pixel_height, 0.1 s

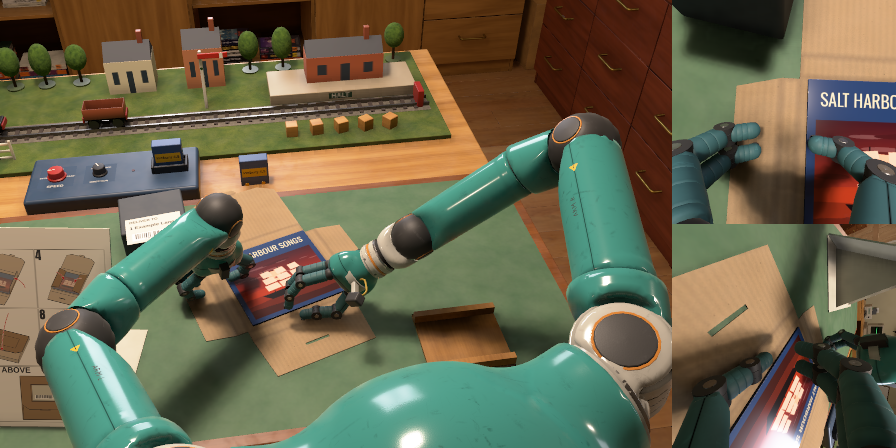R -64 889 834, -80 60 -7, -60 -80 6, 24, tips 0 -21 145, 12 20 146, -12 20 146. L -220 913 907, -17 94 30, 89 1 46, 46, tips 0 32 130, 12 -31 131, -12 -30 131. Base. Camera 920, 0 65 76, 100 0 0

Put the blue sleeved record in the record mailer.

R301304042500500500504t500496502i500500500m500500500 L214287002499500501505t500504503i500500500m500498500 B500500500
